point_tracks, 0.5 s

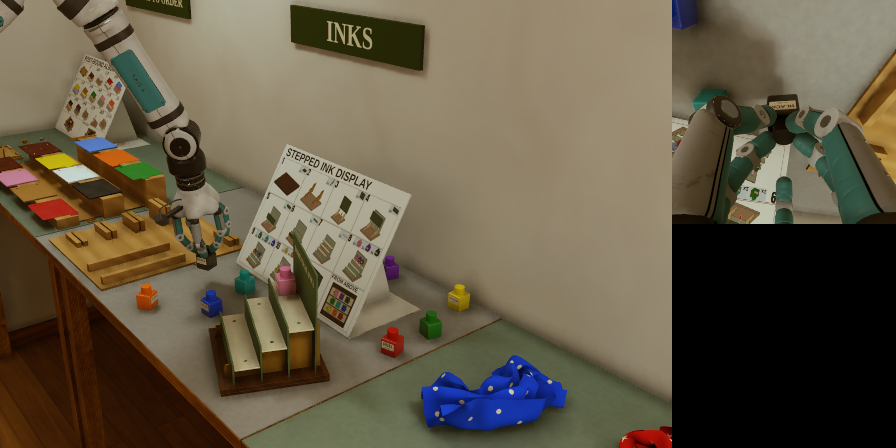R -284 46 1612, 9 85 51, -5 -51 86, 55, tips 0 -25 147, 15 -5 147, 10 13 148, -38 53 146, -16 -4 148. Base. Camera 1617, 0 -92 -38
0: (193.4, 196.0, 1.551)
1: (201.9, 253.8, 1.580)
2: (205.6, 235.3, 1.644)
3: (0.000, -0.025, 0.147)
4: (0.015, -0.005, 0.147)
5: (0.010, 0.013, 0.148)
6: (-0.038, 0.053, 0.146)
7: (-0.016, -0.004, 0.148)
base: (0.000, 0.000, 0.000)

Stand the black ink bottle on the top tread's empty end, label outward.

0: (195.8, 194.4, 1.528)
1: (204.2, 251.3, 1.563)
2: (208.6, 236.5, 1.614)
3: (0.000, -0.025, 0.146)
4: (0.010, -0.002, 0.144)
5: (0.004, 0.006, 0.144)
7: (-0.004, 0.000, 0.141)
